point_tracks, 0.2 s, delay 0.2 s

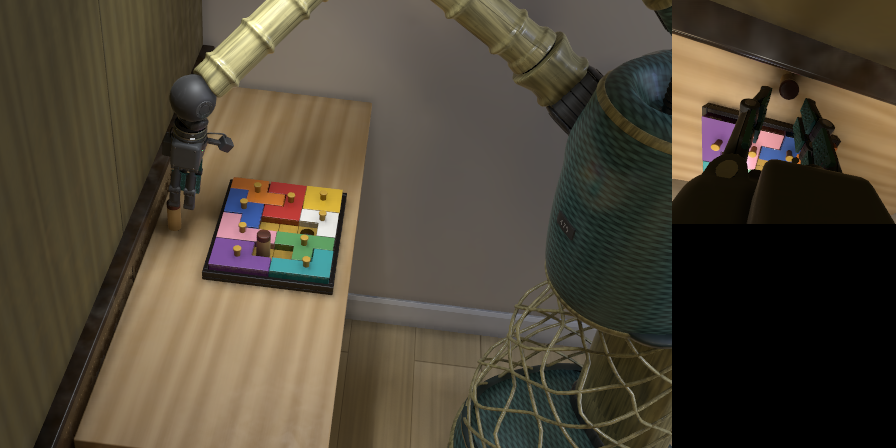R -306 -65 1867, -17 74 65, 10 -65 75, 42. Camera 1291, 7 -75 -65
0: (188.0, 144.1, 1.788)
1: (180.6, 200.6, 1.843)
2: (187.4, 181.5, 1.890)

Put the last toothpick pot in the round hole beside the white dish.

0: (180.0, 153.8, 1.805)
1: (172.9, 209.5, 1.860)
2: (179.8, 190.4, 1.907)
